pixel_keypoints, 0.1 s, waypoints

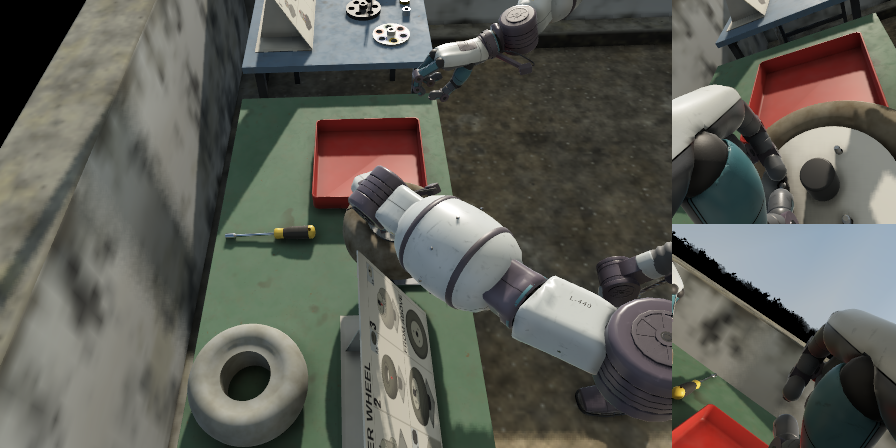R 209 -304 1203, -51 62 60, -83 -17 -53, 5, tips 24 40 133, 27 77 135, 9 54 93. L 93 -13 1101, 17 56 81, 34 74 -58, 3, tips 24 -41 133, 27 -73 136, 9 -56 80. Base. Camera 1043, -4 -60 -80

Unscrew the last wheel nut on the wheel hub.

R619247500591312502581305499t500500500i500500500m500500500 L534432508541492504542484501t501498500i500499500m500501509 B501500500
